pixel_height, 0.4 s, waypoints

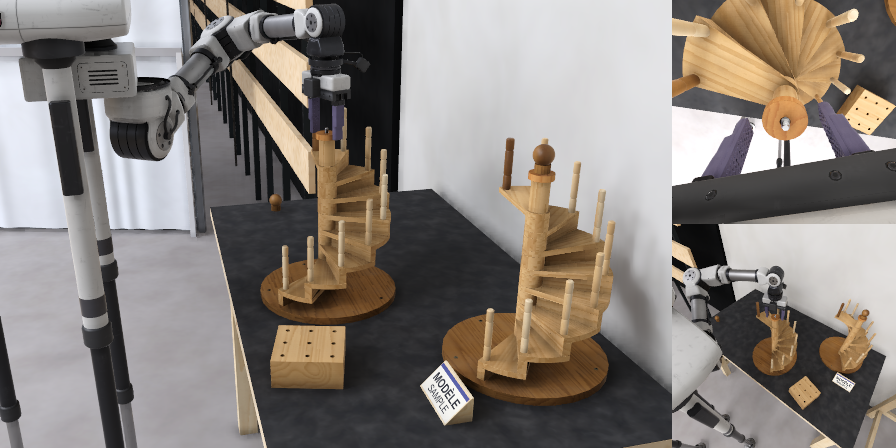R -22 366 1490, 0 100 0, 60 0 -80, 70. Base. Camera 746, 0 36 93, 100 0 0

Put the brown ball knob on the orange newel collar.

R302108414500500500500 B500500500
